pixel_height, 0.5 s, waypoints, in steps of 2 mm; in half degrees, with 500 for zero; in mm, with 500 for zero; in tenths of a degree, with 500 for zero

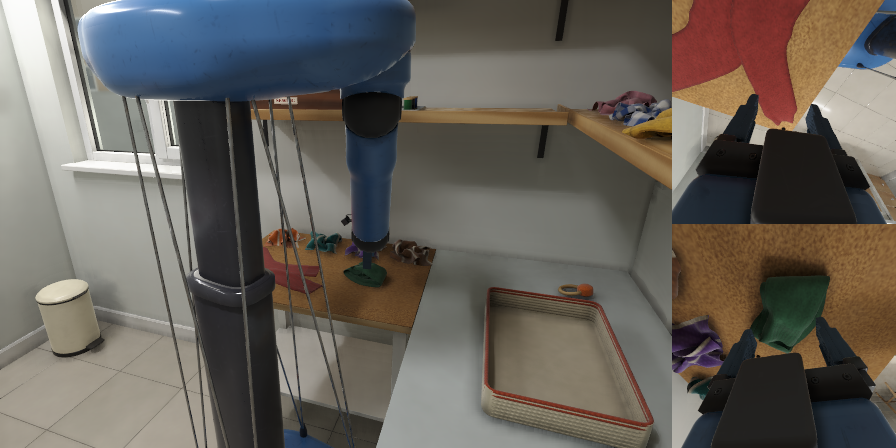R 104 607 1289, -2 100 4, -19 4 -98, 87. L -332 562 1265, -1 100 0, -10 -1 -100, 70. Base. Camera 1460, -1 35 94, 100 2 0

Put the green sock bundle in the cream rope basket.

R370258427504462500494 L241251449 B500500500
